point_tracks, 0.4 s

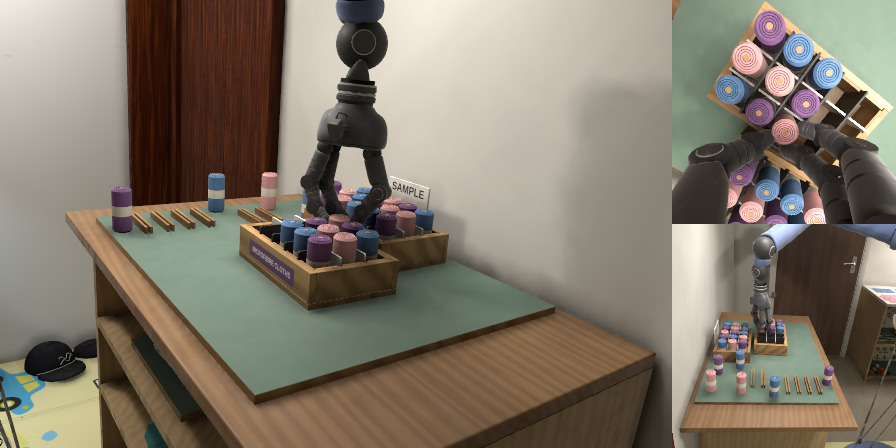R 12 -14 904, -10 96 24, -90 -19 39, 16, tips 0 -23 176, 15 25 178, -15 5 177. Base. Camera 339, 8 -96 -28
0: (350.4, 139.3, 0.875)
1: (352.4, 216.5, 0.897)
2: (332.3, 212.3, 0.911)
3: (0.000, -0.023, 0.176)
4: (0.015, 0.025, 0.178)
5: (-0.015, 0.005, 0.177)
base: (0.000, 0.000, 0.000)

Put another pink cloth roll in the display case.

0: (350.1, 140.7, 0.876)
1: (352.2, 217.8, 0.898)
2: (331.9, 213.6, 0.912)
3: (0.000, -0.024, 0.176)
5: (-0.015, 0.006, 0.177)
